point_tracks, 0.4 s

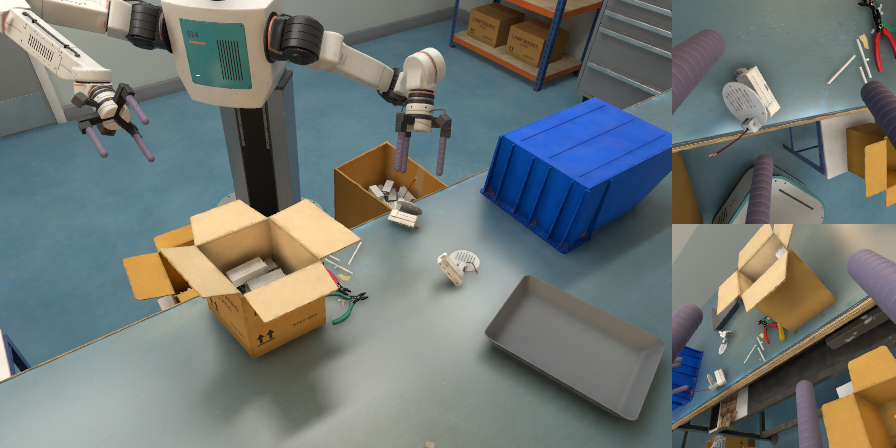R -456 -180 1135, 58 69 -43, -80 37 -47, 116. L 192 -136 1251, -9 99 9, -69 0 -72, 110. Camera 905, -1 -74 -67
0: (111.5, 111.0, 1.187)
1: (161.3, 134.3, 1.168)
2: (101.5, 152.2, 1.103)
10: (417.9, 119.2, 1.240)
11: (396.7, 165.9, 1.204)
12: (427.3, 170.1, 1.298)

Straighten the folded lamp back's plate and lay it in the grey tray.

0: (111.5, 111.1, 1.187)
1: (161.3, 134.3, 1.168)
2: (101.5, 152.3, 1.103)
10: (421.4, 141.0, 1.255)
11: (400.1, 188.1, 1.222)
12: (420.4, 188.1, 1.333)
